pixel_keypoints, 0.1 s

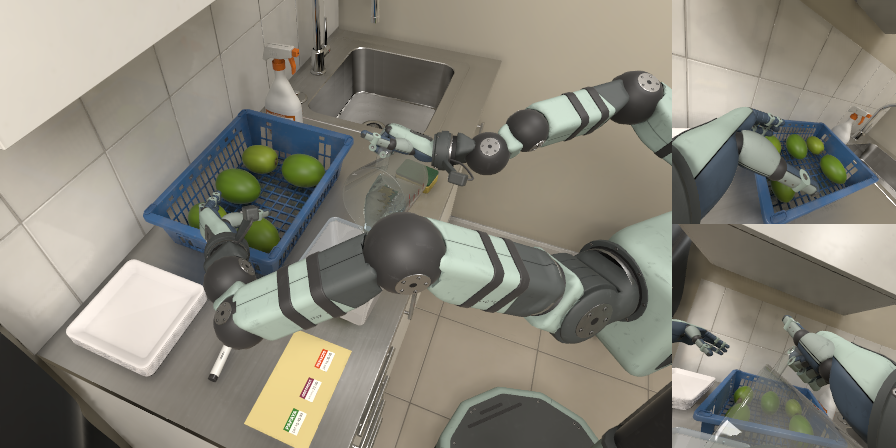R 52 -106 819, -80 49 34, -55 -83 -11, 0, tips 54 80 67, 19 36 51, 4 37 47, -10 37 45. L -164 -33 813, 38 -42 82, 92 28 -29, 81, tips 12 10 103, 18 -88 105, 3 -89 106, -11 -90 102. Camera 842, -1 -67 -74

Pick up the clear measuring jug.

R589349496532415498526401498t500500500i501500498m500502498r500501499 L360516500t500500501i500498500m500500500r501501500
